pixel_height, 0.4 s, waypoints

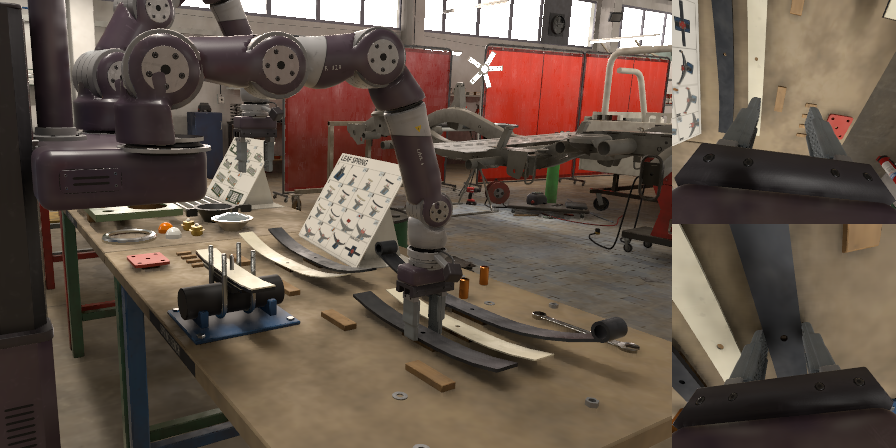R 167 400 1005, 1 100 0, -85 1 -52, 45. L -195 160 1446, 0 100 -1, -86 0 -52, 58. Base. Camera 425, 0 20 98, 100 -2 0

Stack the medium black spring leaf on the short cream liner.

R408300076500500500490 L255166265 B500500500
